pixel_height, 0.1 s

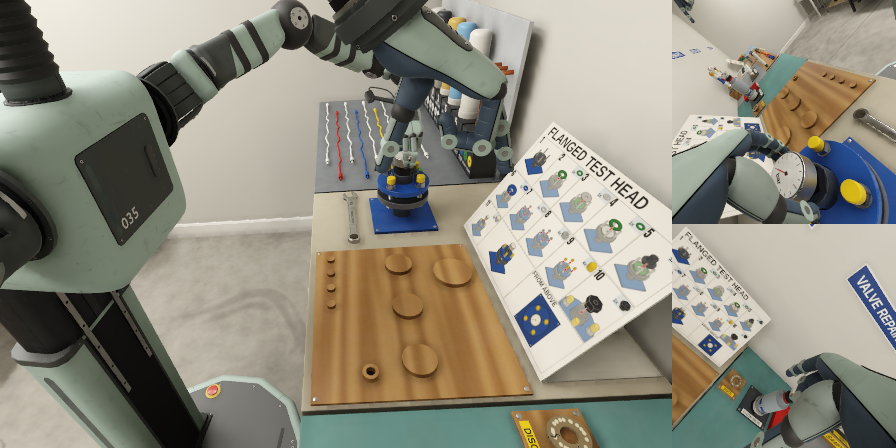R 81 146 278, -1 100 0, 99 1 -12, 61, tips 13 -11 103, 13 89 104, 5 37 62, -9 34 56. L 141 411 819, -2 100 -1, -10 1 99, 59, tips 13 -5 105, 20 -77 106, 6 -76 105, -9 -35 50. Base. Camera 573, -4 59 81, 100 6 0

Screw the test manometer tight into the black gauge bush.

R443162427500500500499t500500500i500499501m500500500r500500500 L404156163500486500499t500501500i500502500m499501500r500502505 B500500500
